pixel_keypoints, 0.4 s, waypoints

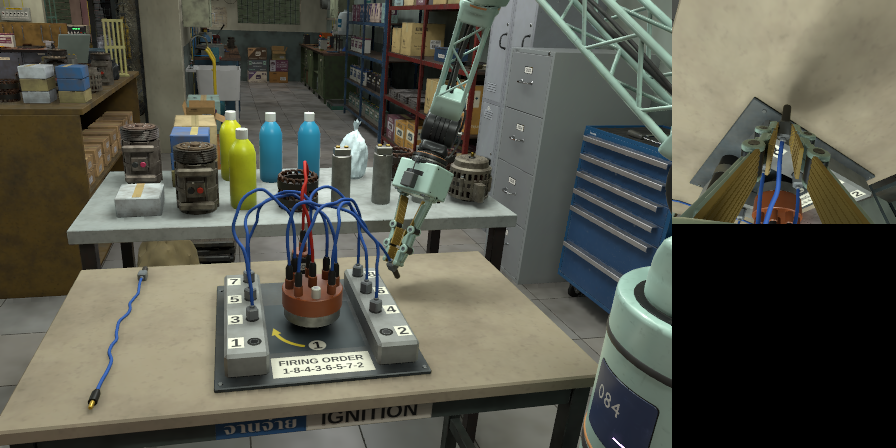R 150 78 1397, -34 94 2, 67 25 -70, 20. Base. Camera 655, 3 -94 -35

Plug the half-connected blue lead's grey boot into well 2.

R589477436564542422571546432 B500500500
